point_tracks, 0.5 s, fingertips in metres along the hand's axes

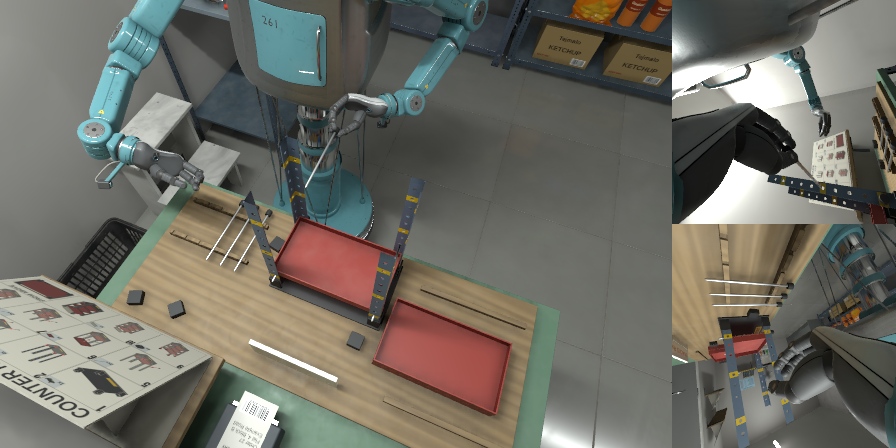R -321 -88 887, 73 50 -47, 60 -14 79, 16, tips 15 31 124, 24 62 125, 7 62 125. L 4 -233 1005, -54 79 -29, 73 61 31, 5, tips 17 -38 124, 24 -56 125, 5 -59 125. Base. Camera 1785, -1 -51 -86
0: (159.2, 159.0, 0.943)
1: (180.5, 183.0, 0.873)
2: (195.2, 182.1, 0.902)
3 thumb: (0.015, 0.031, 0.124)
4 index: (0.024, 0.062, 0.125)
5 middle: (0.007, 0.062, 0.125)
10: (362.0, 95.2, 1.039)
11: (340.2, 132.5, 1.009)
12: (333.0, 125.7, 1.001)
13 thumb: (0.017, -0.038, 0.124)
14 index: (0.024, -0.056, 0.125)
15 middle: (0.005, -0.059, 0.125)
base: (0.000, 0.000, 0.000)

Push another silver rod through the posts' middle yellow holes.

0: (159.2, 159.0, 0.943)
1: (180.4, 183.0, 0.873)
2: (195.2, 182.1, 0.902)
3 thumb: (0.016, 0.031, 0.124)
4 index: (0.024, 0.061, 0.125)
10: (361.1, 98.5, 1.038)
11: (338.1, 134.7, 1.005)
12: (332.3, 129.1, 0.999)
13 thumb: (0.018, -0.059, 0.115)
14 index: (0.022, -0.046, 0.121)
15 middle: (0.006, -0.048, 0.120)
